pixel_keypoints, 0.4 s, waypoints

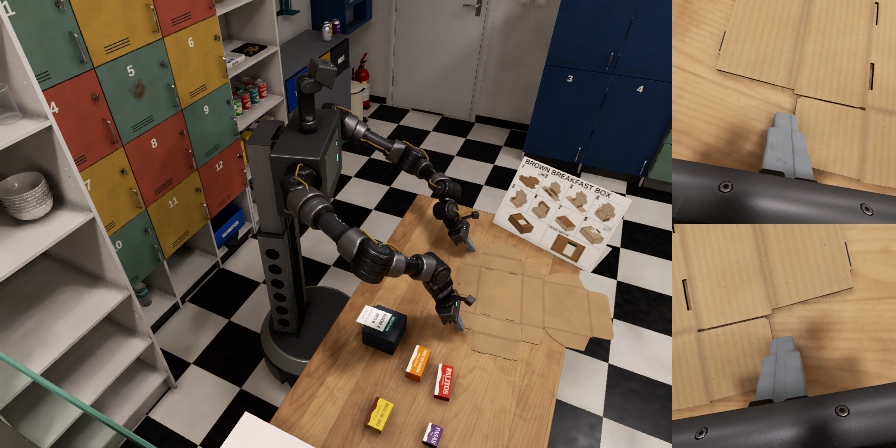R 417 344 1578, 47 77 44, -32 61 -73, 0. L 541 97 1865, 60 72 36, -31 62 -72, 0. Base. Camera 1305, -3 -77 -64

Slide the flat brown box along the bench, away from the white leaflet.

R598597520607631525606638525 L607490516618527520619520524 B500500500
